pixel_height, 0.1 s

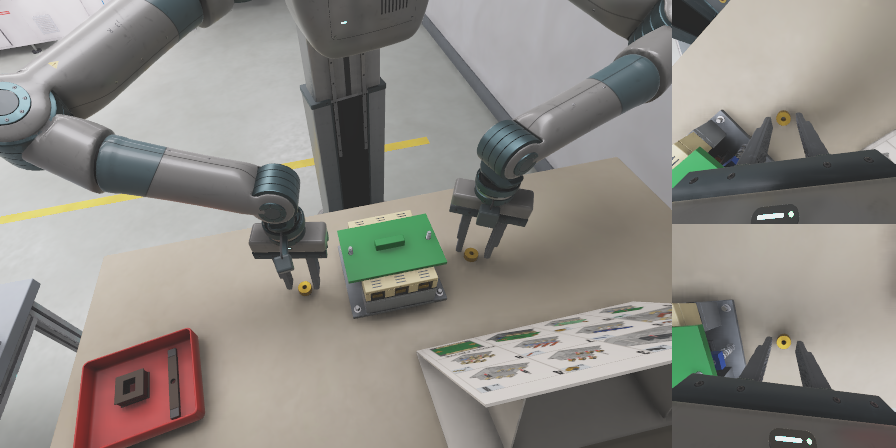R -127 641 374, 0 100 0, -100 0 5, 44. L 228 641 436, 0 100 0, 94 0 -35, 44. Base. Camera 676, -7 78 63, 100 9 0

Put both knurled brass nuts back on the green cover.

R303285018500500500500 L471251017 B500500500
